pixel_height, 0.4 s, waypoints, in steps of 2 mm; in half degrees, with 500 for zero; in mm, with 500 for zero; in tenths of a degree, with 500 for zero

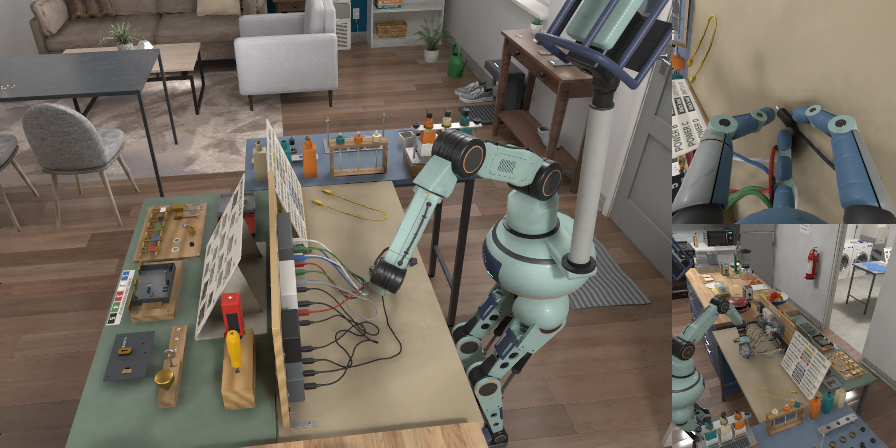R 116 1081 1272, 1 68 73, -1 73 -68, 24, tips 0 -20 147, 17 10 146, -17 11 147. Base. Camera 1965, -1 57 82, 100 2 0

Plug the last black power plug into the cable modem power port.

R381280438500500500501t500500500i501500500m500500500 B500500500
